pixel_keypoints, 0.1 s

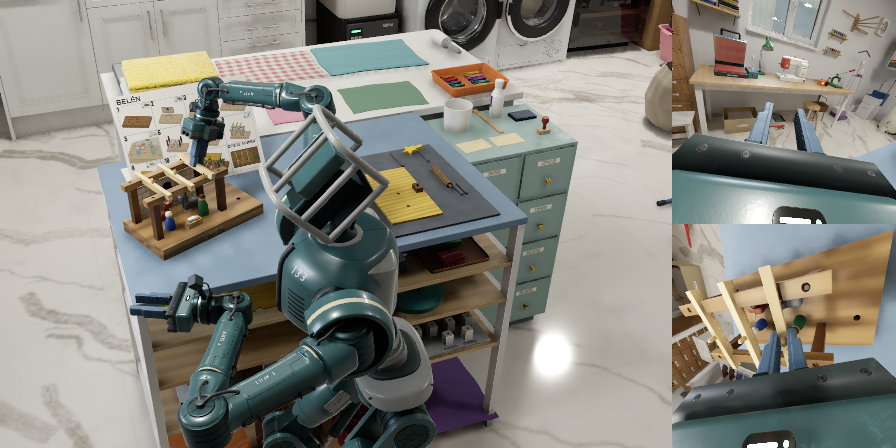R -384 -171 2149, -25 91 32, 67 -7 74, 11. L -411 168 1627, -100 -5 6, 8 -54 84, 30. Base. Camera 1225, 0 -83 -55

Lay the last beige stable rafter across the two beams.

R369346501358407503364408499 L360623500 B500500500
